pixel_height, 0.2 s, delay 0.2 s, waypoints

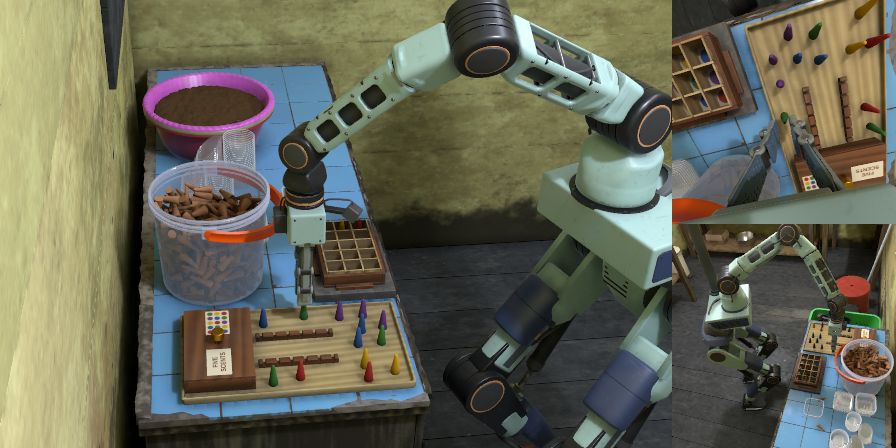R -27 1041 1397, 0 100 0, 14 0 -99, 20. Base. Camera 1109, 2 54 84, 100 -3 0

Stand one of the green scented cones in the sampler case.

R303295054500500501500 B500500500
